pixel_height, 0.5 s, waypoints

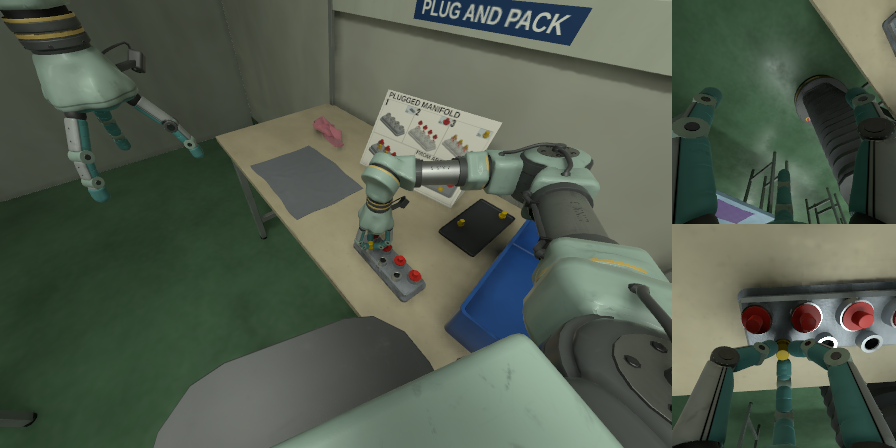R 100 538 407, 0 100 0, 1 0 -100, 14, tips 0 -17 146, 12 7 145, -12 7 145. L -314 217 332, 0 100 0, 94 0 34, 142, tips 0 82 147, 71 -41 147, -71 -41 147. Base. Head -20 48. Camera 603, 0 75 67, 100 0 0

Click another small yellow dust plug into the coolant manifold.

R391229095500500500529t500488501i512507501m487507501 L141159385500500500500 B500500500
